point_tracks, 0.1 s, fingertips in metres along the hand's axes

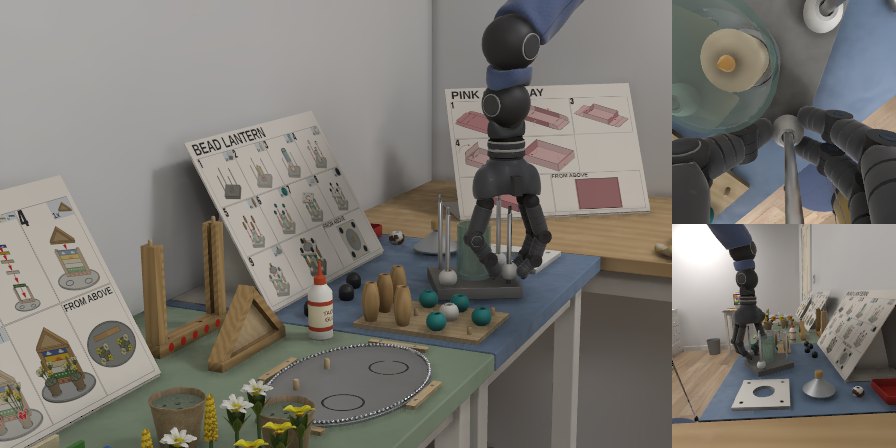R 279 66 1825, 4 98 21, 97 -8 23, 19, tips 0 -21 176, 15 21 178, -15 21 178. Base. Camera 538, -2 -97 -23
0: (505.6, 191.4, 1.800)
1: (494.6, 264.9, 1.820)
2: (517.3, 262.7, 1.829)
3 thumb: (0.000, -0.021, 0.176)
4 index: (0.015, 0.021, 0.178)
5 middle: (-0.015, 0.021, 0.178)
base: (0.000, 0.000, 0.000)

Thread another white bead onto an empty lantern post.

0: (505.2, 191.2, 1.800)
1: (494.6, 264.8, 1.820)
2: (516.8, 262.6, 1.829)
3 thumb: (0.000, -0.022, 0.176)
4 index: (0.015, 0.022, 0.178)
5 middle: (-0.015, 0.022, 0.178)
